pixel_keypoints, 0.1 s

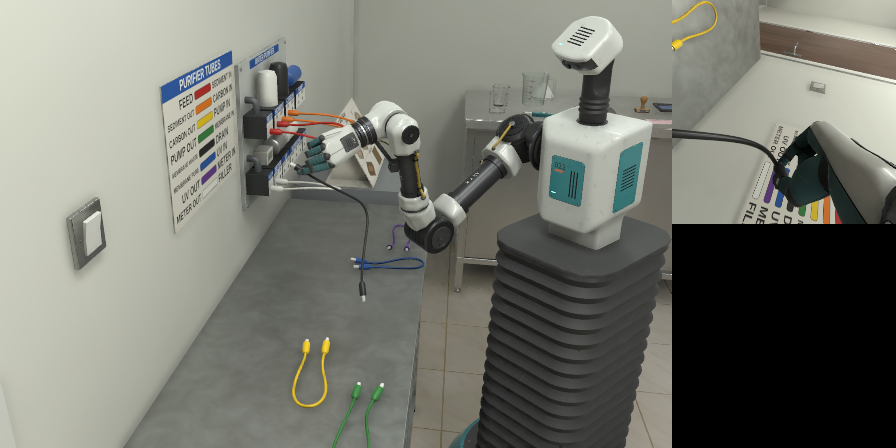R -71 -123 1518, -85 33 40, -28 35 -89, 2, tips 15 35 123, 16 59 124, 6 45 62, -10 42 56, -22 41 51. Base. Camera 1668, 0 -92 -40

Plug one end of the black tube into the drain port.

R524358499478385495476388499t506533482i507466481m500500500r499500500l500500500 B500500500
